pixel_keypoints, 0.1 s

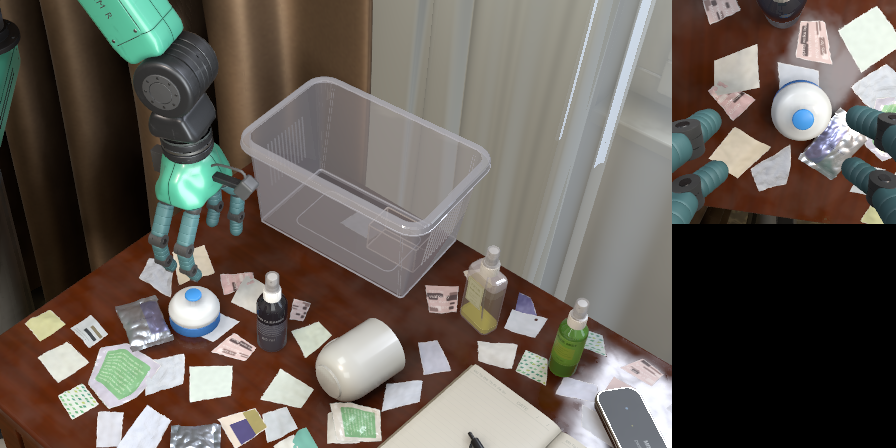R -166 25 1238, 3 74 67, -48 60 -64, 75, tips 18 -45 147, 18 46 147, -18 46 147, -18 -46 147. Camera 1014, 5 -72 -69

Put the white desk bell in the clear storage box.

R344441504377515505333588503t500500500i500501500m500500500r500500500
